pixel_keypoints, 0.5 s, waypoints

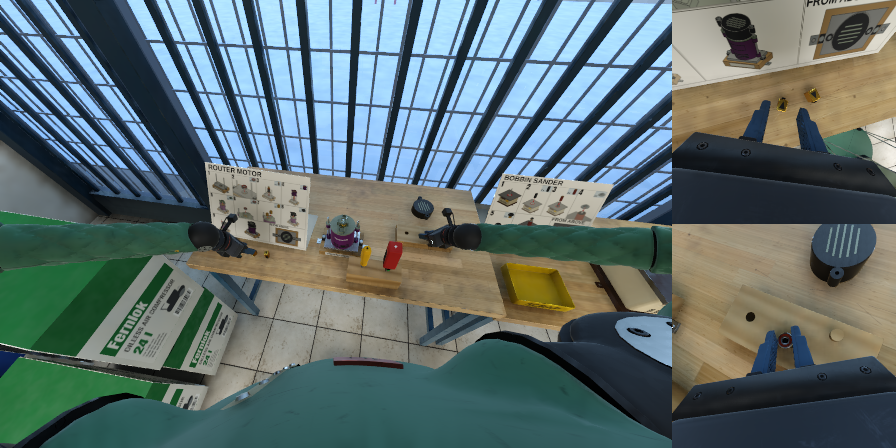R 360 43 910, -29 1 96, 89 -35 27, 21. L -338 93 855, 26 27 93, 81 46 -36, 38. Base. Head -8 52. Camera 799, 0 -61 -79

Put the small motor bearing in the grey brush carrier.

R588490402563496412567492408 L389526500416540500406529500 B500500500
